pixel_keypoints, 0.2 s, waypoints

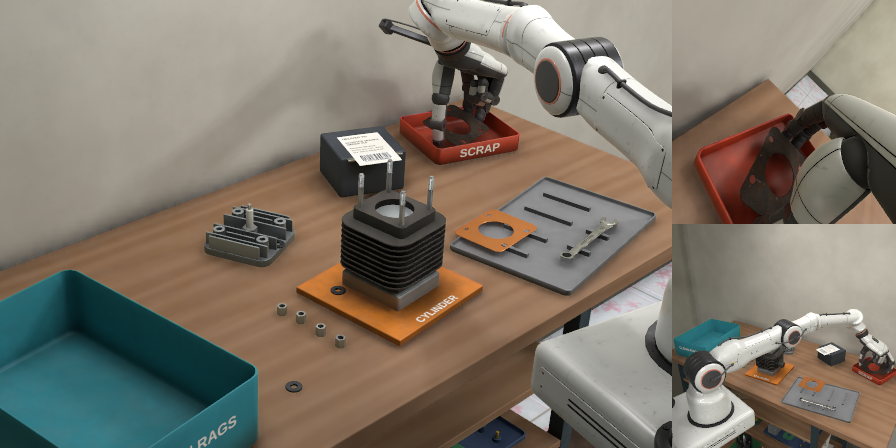R 227 -189 2109, -2 87 49, 58 -39 72, 110, tips 21 1 176, 33 131 178, 9 133 178, -14 61 79, -31 60 72. Base. Camera 904, 2 -87 -49

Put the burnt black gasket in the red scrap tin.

R624266502603370505634340500t500509501i500497500m500496500r500500500l501500500 B500500500
